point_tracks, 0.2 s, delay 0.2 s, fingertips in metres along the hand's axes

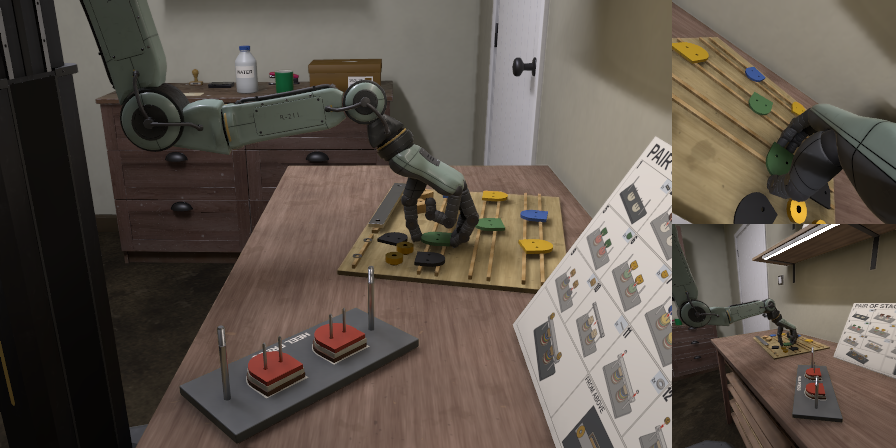R 176 17 1146, 2 94 35, 97 7 -25, 48, tips 20 22 149, 31 89 150, 8 89 150, -13 49 74. Base. Camera 452, -2 -94 -35
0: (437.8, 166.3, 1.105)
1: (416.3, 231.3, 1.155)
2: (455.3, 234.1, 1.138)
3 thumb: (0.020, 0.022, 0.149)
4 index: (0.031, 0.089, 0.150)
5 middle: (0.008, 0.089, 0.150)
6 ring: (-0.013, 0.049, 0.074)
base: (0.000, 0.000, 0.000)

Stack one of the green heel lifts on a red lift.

0: (438.0, 162.8, 1.103)
1: (420.7, 228.5, 1.151)
2: (451.1, 230.6, 1.138)
3 thumb: (0.020, 0.031, 0.147)
4 index: (0.030, 0.083, 0.149)
5 middle: (0.008, 0.083, 0.149)
6 ring: (-0.013, 0.050, 0.070)
